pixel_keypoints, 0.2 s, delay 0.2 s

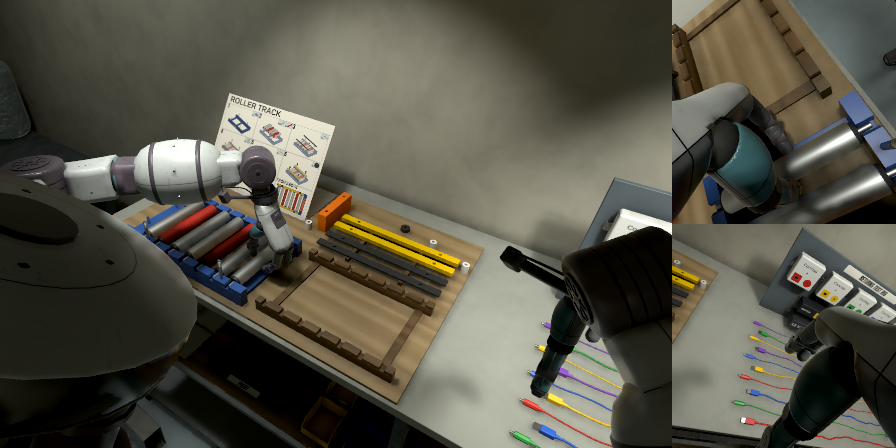R 314 177 595, -6 81 59, 72 -38 59, 119, tips 21 -14 152, 30 130 154, 6 130 155. L -188 89 1105, -40 60 69, -76 -64 12, 32, tips 21 -29 153, 30 -82 155, 6 -82 155. Base. Camera 795, 6 -81 -59

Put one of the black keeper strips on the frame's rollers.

R762597500t500500500 L445486476424523476438539478t500497500i500501499m500500500 B500500500
